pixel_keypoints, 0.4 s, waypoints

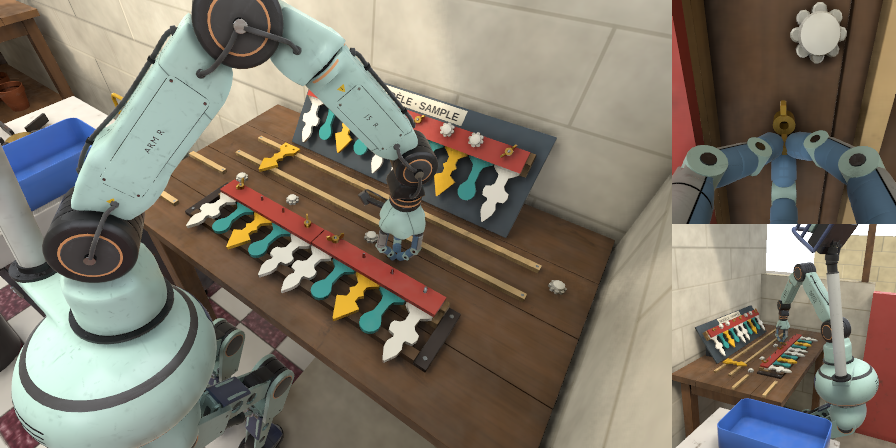R 132 62 851, 1 70 72, 91 -30 28, 2, tips 0 -9 147, 8 5 147, -7 4 147. Base. Camera 676, -2 -70 -71

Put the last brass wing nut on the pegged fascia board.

R567476488557538491564535489t500508496i489493493m511494493 B500500500
